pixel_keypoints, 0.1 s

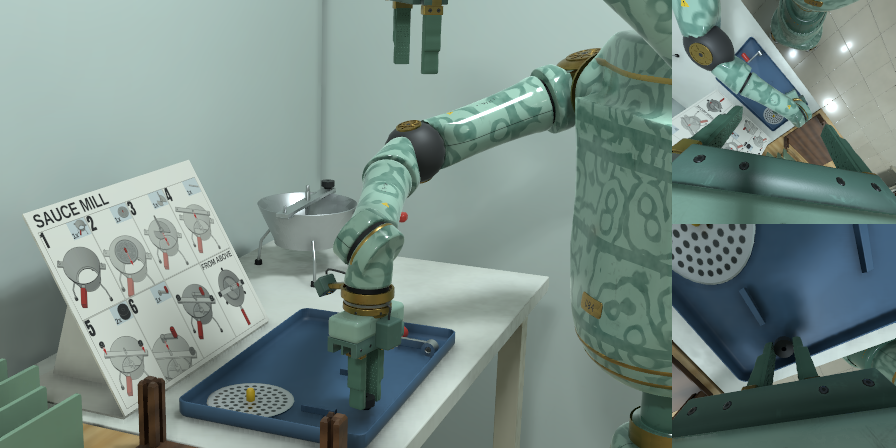R 39 227 1422, -1 97 25, 59 -19 79, 25. L 103 -215 1395, -1 97 25, 23 25 -94, 110. Base. Camera 612, 1 -97 -25

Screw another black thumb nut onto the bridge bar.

R526592512520721519528714506 L580126500 B500500500
